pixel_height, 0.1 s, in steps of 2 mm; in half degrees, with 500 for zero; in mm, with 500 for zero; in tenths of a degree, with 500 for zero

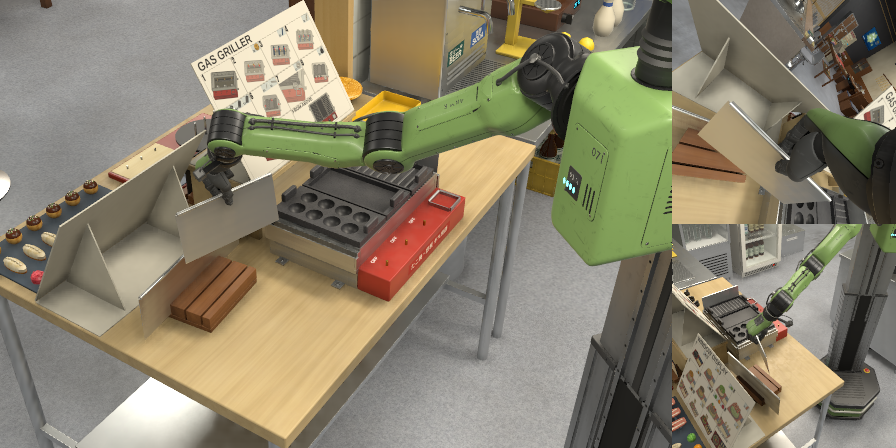R -218 940 1341, 25 96 10, -66 9 75, 0, tips 15 40 124, 23 53 126, 6 53 125, -10 43 56. Base. Camera 2008, 0 60 80, 100 0 0

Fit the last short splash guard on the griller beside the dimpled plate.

R236194535498519497500t502521491i498488495m500491495r500499501 B500500500
